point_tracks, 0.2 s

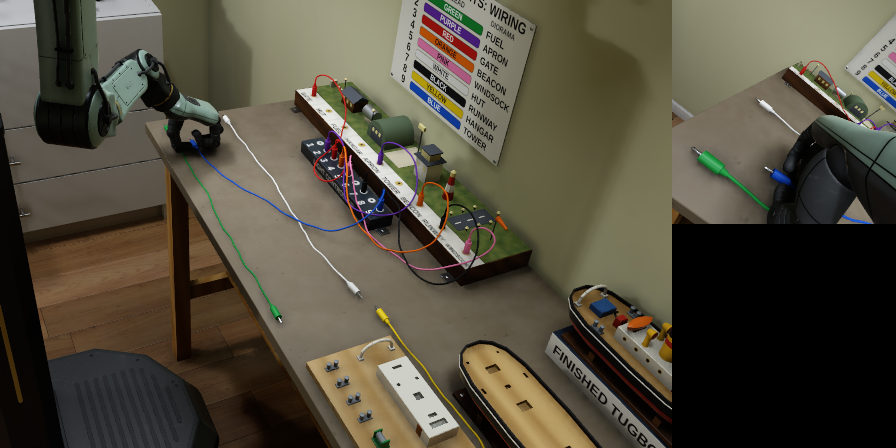R -317 -169 1689, -7 78 62, 87 -26 42, 8, tips 22 37 128, 24 76 130, 8 52 89, -13 48 80. Base. Camera 916, 10 -79 -60
0: (193.5, 102.5, 1.615)
1: (190.1, 150.2, 1.683)
2: (201.9, 147.6, 1.695)
3: (0.022, 0.037, 0.128)
4: (0.024, 0.076, 0.130)
5: (0.008, 0.052, 0.089)
6: (-0.013, 0.048, 0.080)
base: (0.000, 0.000, 0.000)

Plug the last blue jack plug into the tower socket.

0: (193.5, 103.3, 1.615)
1: (191.6, 150.7, 1.685)
2: (200.5, 148.7, 1.694)
3: (0.022, 0.041, 0.128)
4: (0.024, 0.071, 0.130)
5: (0.008, 0.052, 0.090)
